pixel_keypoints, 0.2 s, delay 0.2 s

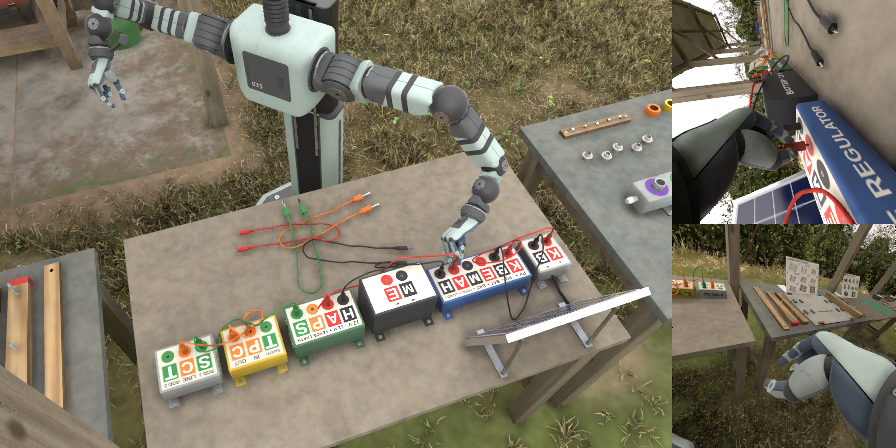R -618 -348 1463, 45 73 52, -55 68 -49, 14, tips 12 21 104, 13 58 105, 6 36 62, -8 34 55. L 312 97 1351, 10 98 15, 93 -15 32, 0, tips 10 -33 104, 15 -50 106, 6 -38 52, -8 -36 46. Base. Camera 1238, 0 -58 -81

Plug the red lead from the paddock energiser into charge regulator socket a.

R252259500287309501276321498t500500500i500500500m500500500r500500500 L614487499623552500612555498t502510500i497495500m500501508r500502508 B500500500
